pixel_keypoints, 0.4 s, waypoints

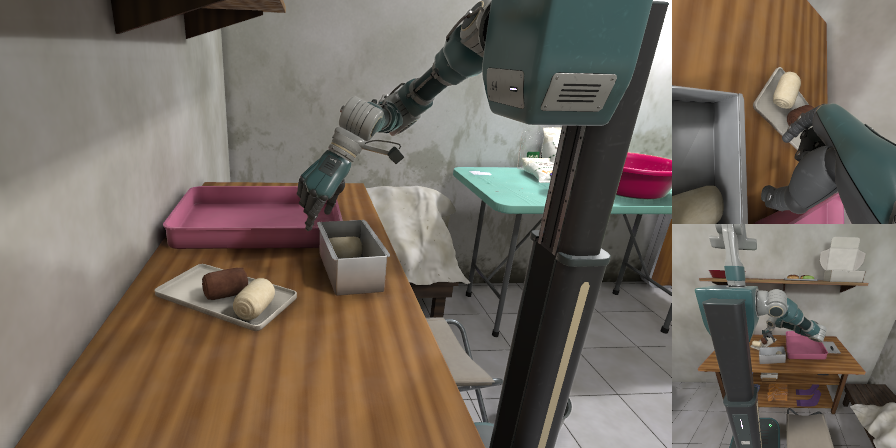R -36 -15 933, -24 74 63, -51 46 -73, 39, tips 15 9 124, 15 83 125, 6 43 74, -10 41 66, -21 40 59. Base. Camera 476, 3 -93 -37

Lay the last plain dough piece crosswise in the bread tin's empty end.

R468427438477491443448505454t500500500i500500500m500500500r500500499l500500500 B500500500
